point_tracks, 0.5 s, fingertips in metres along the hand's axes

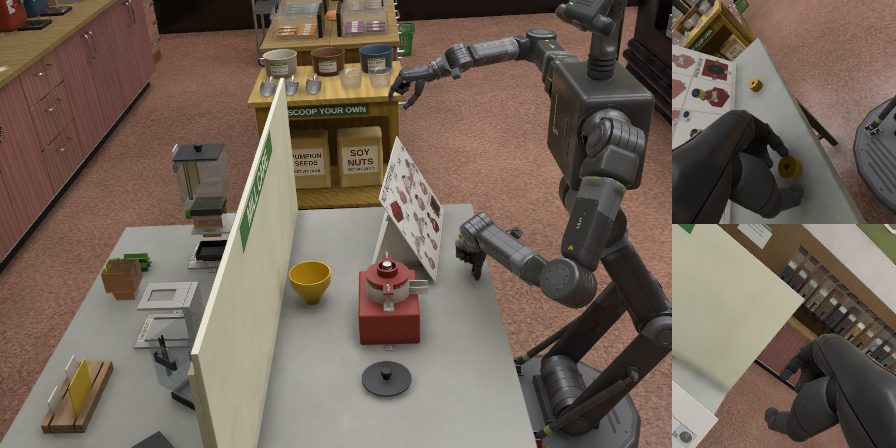R 194 -377 2158, -44 79 43, -90 -36 -26, 22, tips 15 21 124, 15 73 125, 7 43 74, -10 40 66, -22 39 60. L 390 129 1952, 7 86 50, -4 50 -86, 22, tips 15 -21 124, 15 -72 125, 6 -43 74, -10 -41 66, -22 -39 60. Base. Camera 1133, -7 -86 -50
0: (417.0, 66.4, 2.106)
1: (403.7, 103.5, 2.163)
2: (391.9, 98.0, 2.152)
3 thumb: (0.015, 0.021, 0.124)
4 index: (0.015, 0.073, 0.125)
5 middle: (0.007, 0.043, 0.074)
6 ring: (-0.010, 0.040, 0.066)
7 little: (-0.022, 0.039, 0.060)
10: (476.3, 232.5, 1.892)
11: (475.8, 273.5, 1.934)
12: (473.8, 265.1, 1.970)
13 thumb: (0.015, -0.021, 0.124)
14 index: (0.015, -0.072, 0.125)
15 middle: (0.006, -0.043, 0.074)
16 ring: (-0.010, -0.041, 0.066)
17 little: (-0.022, -0.039, 0.060)
base: (0.000, 0.000, 0.000)

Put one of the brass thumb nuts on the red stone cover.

0: (416.9, 66.4, 2.107)
1: (403.7, 103.5, 2.163)
2: (391.8, 98.0, 2.153)
5 middle: (0.006, 0.043, 0.075)
6 ring: (-0.010, 0.040, 0.065)
7 little: (-0.021, 0.039, 0.060)
10: (476.3, 232.4, 1.892)
11: (475.5, 272.4, 1.938)
12: (474.0, 266.1, 1.965)
13 thumb: (0.015, -0.028, 0.124)
14 index: (0.016, -0.064, 0.125)
17 little: (-0.021, -0.039, 0.060)
